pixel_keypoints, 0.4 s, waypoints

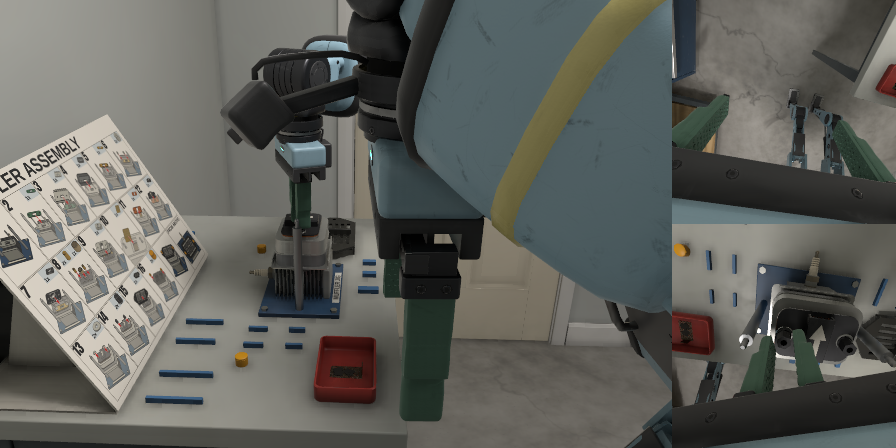R -53 -11 858, 0 92 39, -31 -37 88, 20. L 43 62 339, 0 92 39, 1 -39 92, 110. Base. Camera 471, 0 -92 -39

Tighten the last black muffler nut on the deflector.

R462371500476490514451486486 B500500500
